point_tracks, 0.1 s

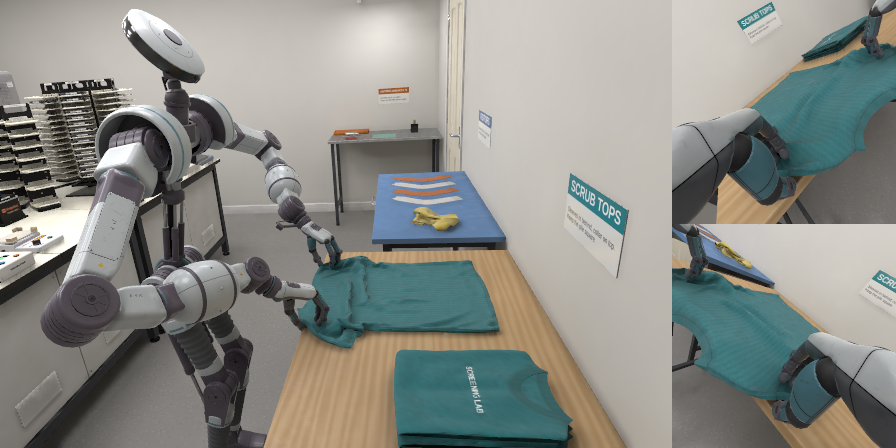R -82 296 1347, 23 89 39, 94 -31 17, 32, tips 21 32 153, 30 84 154, 6 85 155. L -38 151 1719, 22 94 25, -85 6 52, 32, tips 22 -32 153, 30 -84 155, 6 -84 154. Base. Camera 763, -7 -94 -35
0: (297.7, 287.3, 1.300)
1: (299.9, 323.2, 1.343)
2: (316.1, 317.3, 1.351)
3: (0.021, 0.032, 0.153)
4: (0.030, 0.084, 0.154)
5: (0.006, 0.085, 0.155)
10: (318.1, 233.0, 1.688)
11: (319.7, 262.0, 1.732)
12: (331.0, 261.8, 1.705)
13: (0.022, -0.032, 0.153)
14: (0.030, -0.084, 0.155)
15: (0.006, -0.084, 0.154)
base: (0.000, 0.000, 0.000)

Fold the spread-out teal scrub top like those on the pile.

0: (297.5, 286.5, 1.299)
1: (299.6, 322.5, 1.342)
2: (315.9, 316.5, 1.350)
3: (0.021, 0.031, 0.153)
10: (318.0, 232.4, 1.687)
11: (319.5, 261.4, 1.731)
12: (330.9, 261.1, 1.704)
13: (0.021, -0.031, 0.153)
15: (0.006, -0.085, 0.155)
